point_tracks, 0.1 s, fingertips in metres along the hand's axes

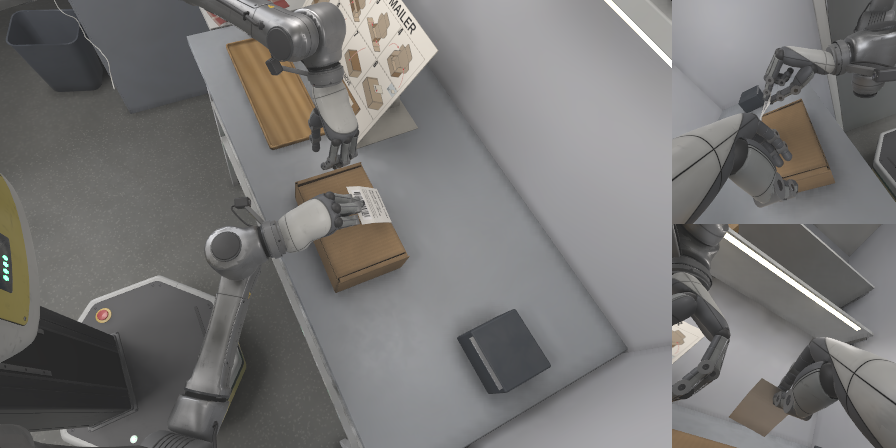R 37 -33 726, 74 -13 65, 58 -36 -73, 0, tips 17 44 134, 18 55 135, 7 48 68, -11 46 60. L -28 -141 814, -23 45 86, -58 -78 25, 27, tips 15 -29 134, 25 -72 136, 6 -72 135, -11 -73 131. Base. Camera 1622, 10 -41 -90
0: (302.5, 212.6, 0.648)
1: (352.1, 207.0, 0.734)
2: (358.9, 202.6, 0.719)
3 thumb: (0.017, 0.044, 0.134)
4 index: (0.018, 0.055, 0.135)
5 middle: (0.007, 0.048, 0.068)
6 ring: (-0.011, 0.046, 0.060)
10: (335.2, 112.4, 0.711)
11: (314.7, 144.9, 0.820)
12: (328.0, 161.9, 0.808)
13 thumb: (0.015, -0.029, 0.134)
14 index: (0.025, -0.072, 0.136)
15 middle: (0.006, -0.072, 0.135)
16 ring: (-0.011, -0.073, 0.131)
base: (0.000, 0.000, 0.000)

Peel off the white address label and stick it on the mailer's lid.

0: (301.7, 212.5, 0.648)
1: (351.4, 207.5, 0.734)
2: (358.2, 203.0, 0.720)
3 thumb: (0.018, 0.054, 0.130)
4 index: (0.020, 0.046, 0.132)
10: (336.1, 113.3, 0.711)
11: (315.5, 145.6, 0.820)
12: (328.8, 162.7, 0.808)
